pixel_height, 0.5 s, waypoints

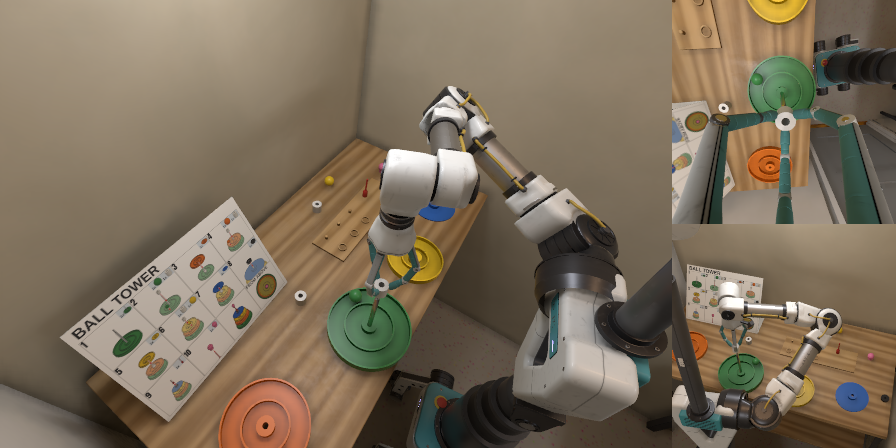R 128 629 372, 2 100 -4, 39 -5 -92, 26, tips 0 -17 198, 18 11 199, -16 12 199. Base. Camera 862, 4 76 65, 100 -5 0

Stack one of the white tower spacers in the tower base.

R375298163500500500485t500514495i474487490m525487490 B500500500
